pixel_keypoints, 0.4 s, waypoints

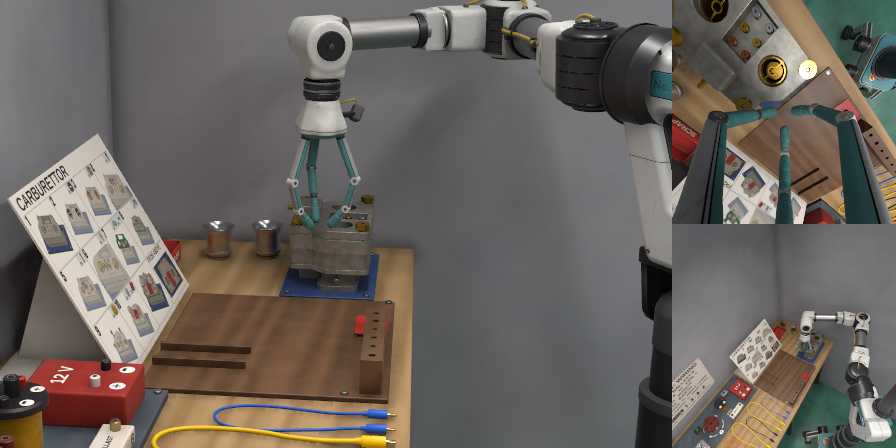R -29 -7 1846, -3 96 29, 25 28 -93, 27, tips 0 -20 199, 18 9 199, -17 11 199. Base. Camera 644, 2 -96 -28

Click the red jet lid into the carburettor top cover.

R534481439532584442530601437t500500500i500502500m499499501 B500500500
